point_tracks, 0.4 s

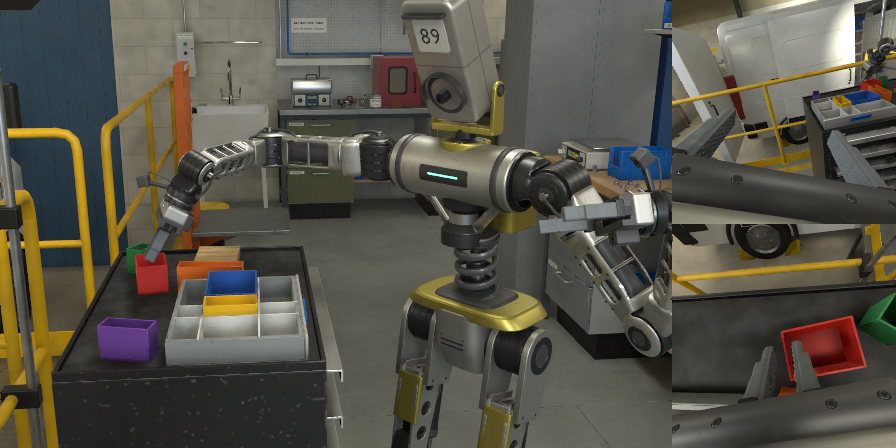R -394 64 1630, -48 87 9, -28 -25 93, 20. L 333 -5 1143, -100 8 -3, -2 15 99, 110. Base. Camera 586, 0 -96 -27
0: (176.0, 203.6, 1.619)
1: (150.7, 255.6, 1.611)
2: (149.6, 250.1, 1.648)
10: (636.1, 213.0, 1.147)
11: (544.6, 226.1, 1.207)
12: (571.4, 212.3, 1.079)
base: (0.000, 0.000, 0.000)

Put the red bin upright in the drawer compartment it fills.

0: (177.1, 213.4, 1.624)
1: (151.8, 265.2, 1.617)
2: (150.7, 259.6, 1.654)
